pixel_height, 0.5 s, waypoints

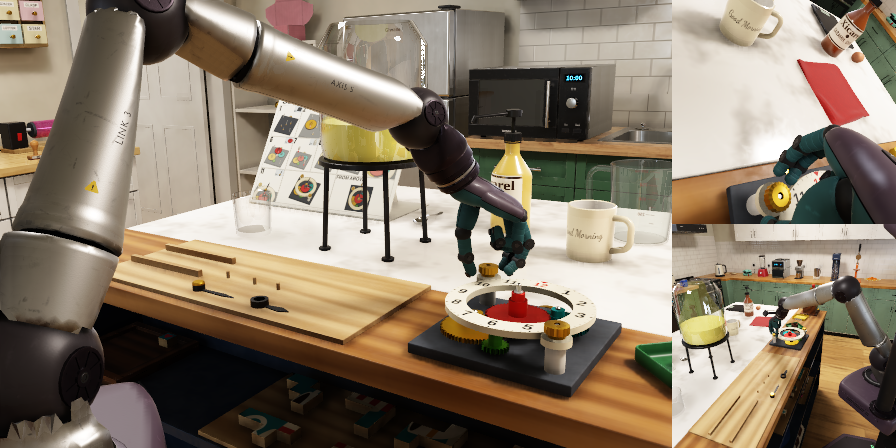R 202 287 861, -2 100 0, 98 2 21, 37, tips 15 21 125, 24 73 125, 7 73 125, -10 41 64, -22 39 58. Base. Camera 359, -1 25 97, 100 3 0

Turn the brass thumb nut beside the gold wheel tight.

R488262075501388499499t500500500i500500500m500500500r500499501l501500501 B500500500
